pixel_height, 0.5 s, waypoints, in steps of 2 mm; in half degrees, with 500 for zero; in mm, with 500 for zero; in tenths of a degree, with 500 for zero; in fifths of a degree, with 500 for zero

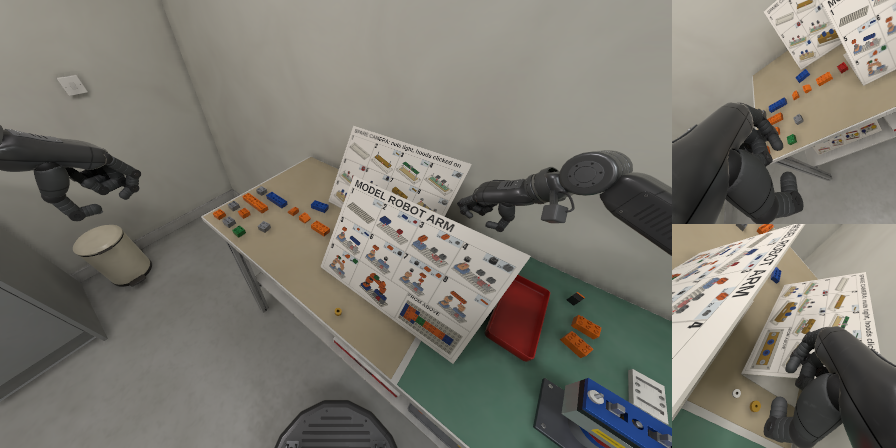R 345 409 413, 6 99 11, -75 -2 66, 17, tips 17 24 106, 17 70 107, 6 43 74, -10 40 66, -21 39 60. L -362 256 296, 0 100 0, -51 0 -86, 15, tips 17 -26 107, 17 -68 108, 6 -43 74, -10 -40 66, -22 -39 59. Base. Head 0 45. Camera 1470, 0 71 71, 100 0 0

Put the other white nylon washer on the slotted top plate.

R448236471509429493499t500500500i500499500m500500500r499500500l501500500 L114205607500500500501t500500500i500500500m500500500l500500500 B500500500 E500500
